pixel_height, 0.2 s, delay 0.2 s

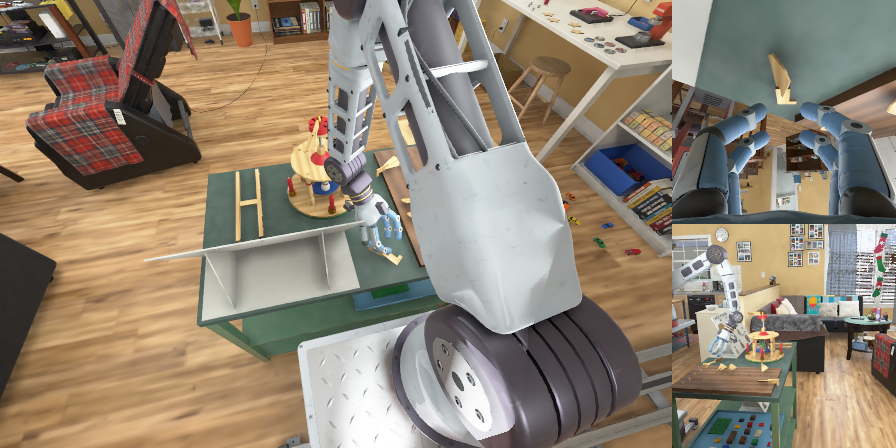R 142 634 376, 48 80 -37, 60 1 80, 37, tips 19 -26 147, 18 26 147, -18 26 147, -18 -26 147. Base. Camera 703, 0 82 57, 100 0 0

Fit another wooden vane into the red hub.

R386241065502502501501t500500500i500499500m500500500r500500500 B500500500
